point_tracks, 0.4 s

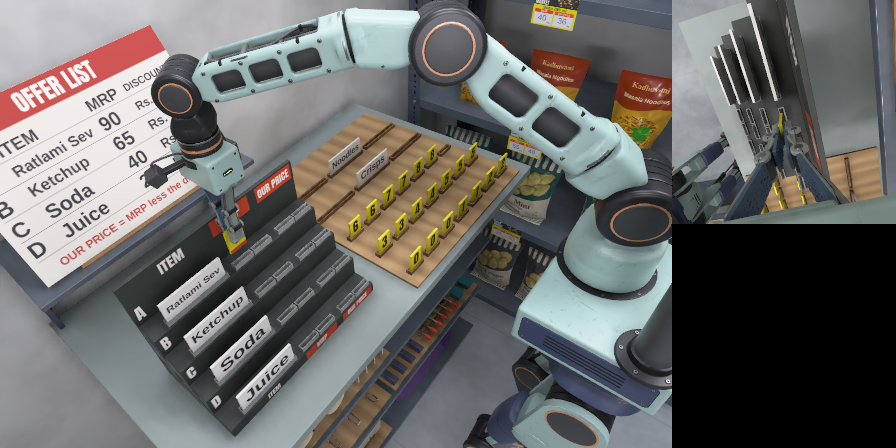R -183 11 849, 10 71 70, -76 -40 51, 4. Base. Camera 847, -10 -70 -70
0: (212.6, 176.5, 0.765)
1: (235.6, 231.9, 0.843)
2: (226.9, 226.4, 0.856)
base: (0.000, 0.000, 0.000)

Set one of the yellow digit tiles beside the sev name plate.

0: (216.6, 192.1, 0.786)
1: (238.8, 244.1, 0.865)
2: (231.6, 239.4, 0.876)
